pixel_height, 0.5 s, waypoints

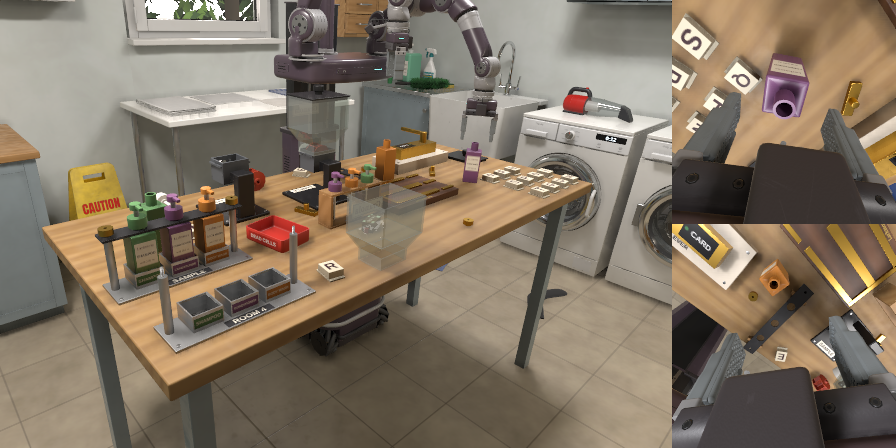R 191 167 1578, 0 100 0, 14 0 -99, 86. L 489 363 1602, 0 100 -1, -96 0 27, 82. Base. Camera 521, 1 40 92, 100 -3 0

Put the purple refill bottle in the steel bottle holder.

R393073353 L475139145500500499481 B500500500
